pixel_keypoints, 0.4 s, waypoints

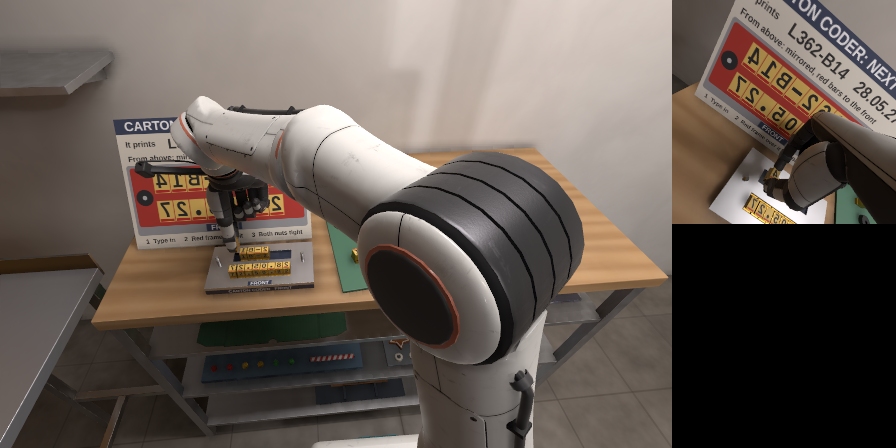R -218 23 724, 2 86 51, -12 -51 85, 9, tips 30 36 178, 28 72 175, 9 62 105, -14 57 94, -31 56 87. Base. Camera 593, 0 -73 -68

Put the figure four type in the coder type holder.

R394453532403529531404523519t501513497i501488495m500499500r500500500l500500500 B500500500
